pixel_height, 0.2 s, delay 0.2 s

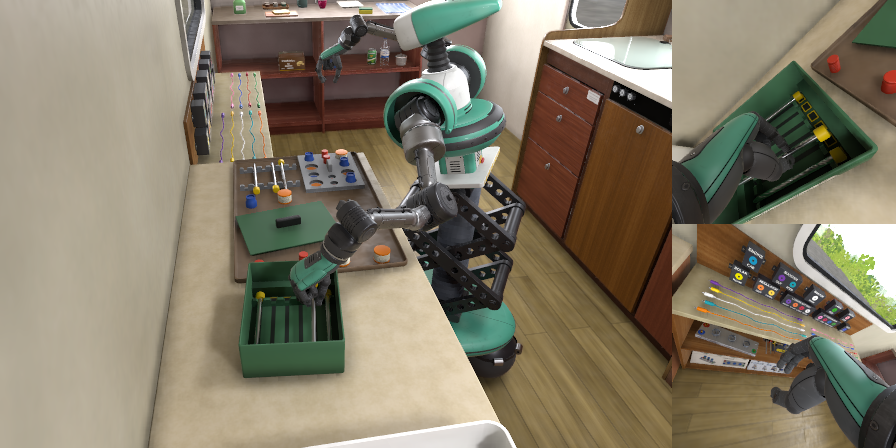R -25 600 1945, 0 100 -1, -97 0 25, 30, tips 15 25 124, 24 69 125, 7 69 125, -10 40 66, -21 39 60. L -47 722 829, 10 100 1, 99 -10 6, 0, tips 16 -37 124, 17 -56 126, 6 -45 63, -11 -43 56, -22 -42 51. Base. Camera 779, 0 54 84, 100 0 0

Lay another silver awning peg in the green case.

R328078179500500500501t500500500i500500500m500500500r500500500l500500500 L312300054499499501500t501491497i501509497r500501500l501500500 B500500500
